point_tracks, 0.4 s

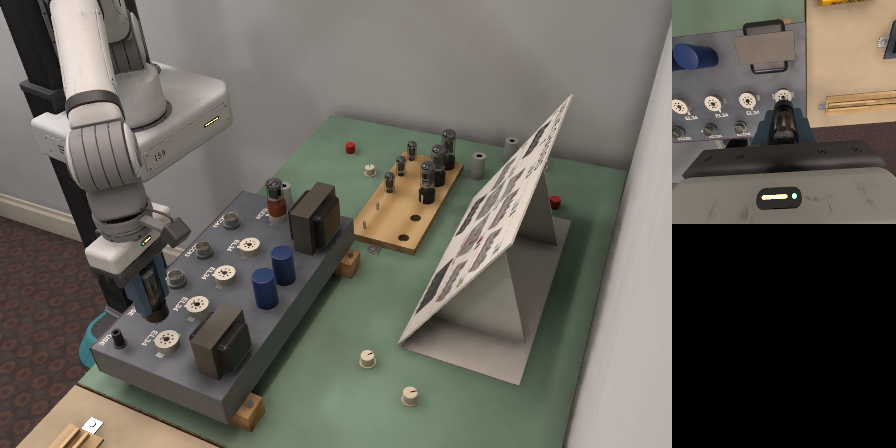R -249 98 867, 6 78 62, -44 58 -68, 27. Base. Camera 795, -6 -78 -62
0: (127.1, 226.3, 0.792)
1: (161.4, 284.1, 0.883)
2: (139.1, 307.2, 0.851)
base: (0.000, 0.000, 0.000)

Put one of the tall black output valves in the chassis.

0: (130.1, 230.8, 0.798)
1: (157.6, 294.2, 0.880)
2: (148.0, 304.3, 0.866)
